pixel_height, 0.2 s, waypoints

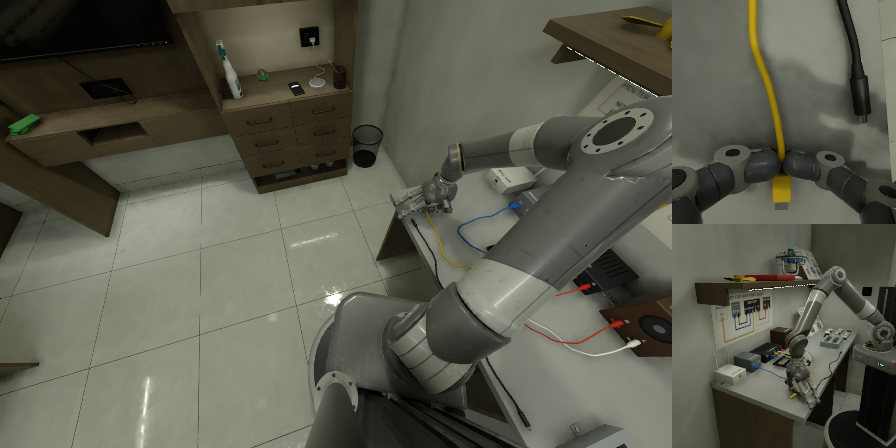R 355 737 502, -4 100 0, -100 -4 2, 1, tips 0 -15 158, 30 106 171, 0 9 160, -30 111 168. Base. Camera 741, 0 86 51, 100 0 0

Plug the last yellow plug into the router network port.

R426209014500500499499t500505497i500494503m500492496r500492505 B500500500
